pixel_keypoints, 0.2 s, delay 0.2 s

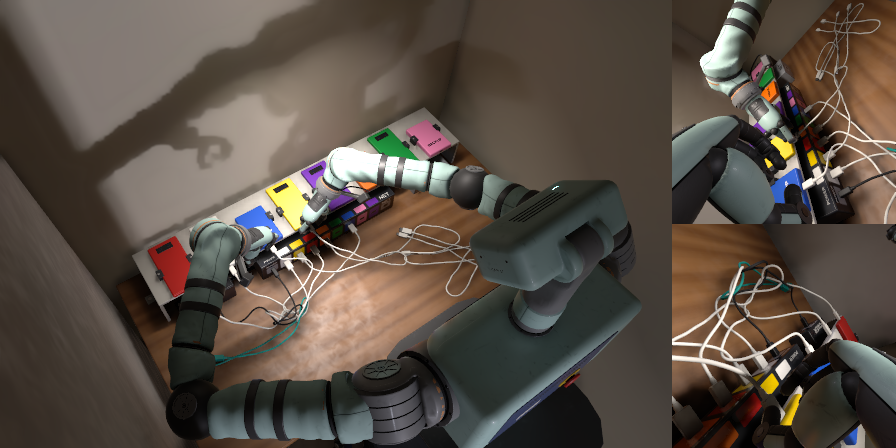R -61 6 1379, -11 45 88, -73 56 -38, 9, tips 18 24 91, 15 53 92, 5 37 54. L -160 65 1181, -9 49 87, -66 63 -42, 9, tips 15 -24 90, 14 -55 92, 5 -36 62. Base. Camera 2074, 2 -54 -84

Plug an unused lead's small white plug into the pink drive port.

R521460500514486501506501497t498500500i500503500m500500508 L423504500421548501429538499t500500500i500500500m500500500 B500500500
